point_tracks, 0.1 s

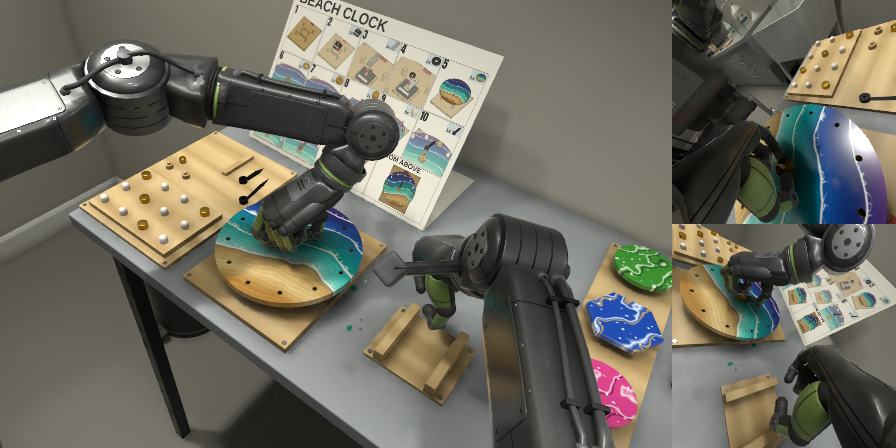R 112 101 626, -6 73 68, -13 -68 72, 10, tips 17 29 106, 17 65 107, 6 43 74, -10 40 66, -22 39 60. L -68 32 745, -5 73 68, 95 -18 26, 11, tips 17 -29 106, 18 -64 107, 7 -45 63, -10 -43 56, -22 -41 51. Base. Camera 571, 6 -73 -68
0: (443.9, 235.4, 0.544)
1: (427.2, 313.4, 0.615)
2: (421.0, 294.1, 0.637)
3: (0.017, 0.029, 0.106)
4: (0.017, 0.065, 0.107)
5: (0.006, 0.043, 0.074)
6: (-0.010, 0.040, 0.066)
7: (-0.022, 0.039, 0.060)
10: (288.4, 180.7, 0.663)
11: (299.4, 242.1, 0.749)
12: (279.1, 246.1, 0.741)
13: (0.017, -0.029, 0.106)
14: (0.018, -0.064, 0.107)
15: (0.007, -0.045, 0.063)
16: (-0.010, -0.043, 0.056)
17: (-0.022, -0.041, 0.051)
base: (0.000, 0.000, 0.000)

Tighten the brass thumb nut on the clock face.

0: (444.1, 235.0, 0.544)
1: (427.4, 313.1, 0.615)
2: (421.1, 293.7, 0.637)
3: (0.018, 0.028, 0.106)
6: (-0.010, 0.040, 0.065)
7: (-0.021, 0.039, 0.060)
10: (288.6, 181.8, 0.663)
11: (296.0, 244.6, 0.746)
12: (282.7, 246.0, 0.743)
13: (0.016, -0.034, 0.104)
14: (0.019, -0.056, 0.104)
17: (-0.021, -0.041, 0.052)
